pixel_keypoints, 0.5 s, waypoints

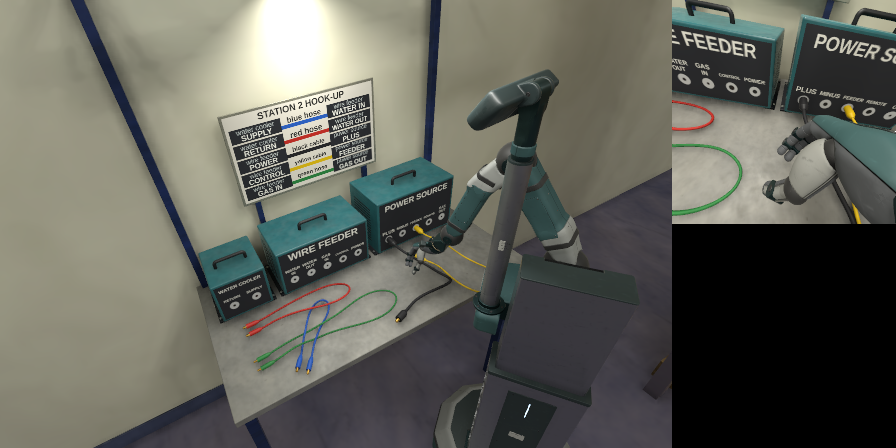R 294 167 1415, -34 88 35, -18 -42 89, 42, tips 15 19 125, 21 75 126, 5 75 126. Base. Camera 1977, -10 -80 -59

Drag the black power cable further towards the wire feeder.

R584543454583588473572577458t500500500i500500500m500500500 B500500500
